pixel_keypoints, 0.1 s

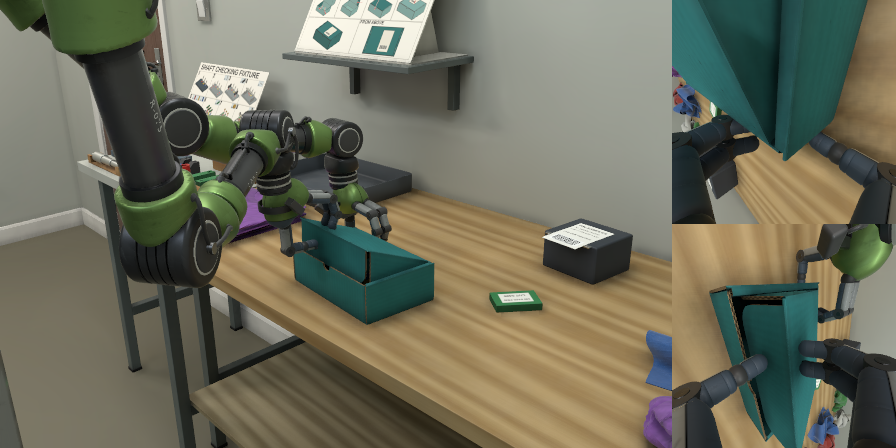R -21 22 1283, 59 52 61, 57 -81 14, 30, tips 0 -25 130, 12 22 131, -12 22 131. L 78 50 1409, 44 87 -24, -38 42 82, 48, tips 0 33 129, 12 -32 131, -12 -32 131. Base. Camera 575, -4 -94 -35

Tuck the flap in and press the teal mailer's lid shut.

R442477501477545501490515501t500501500i500499499m500499500 L511459500529546502545524498t500500500i500500500m500500500 B500500500
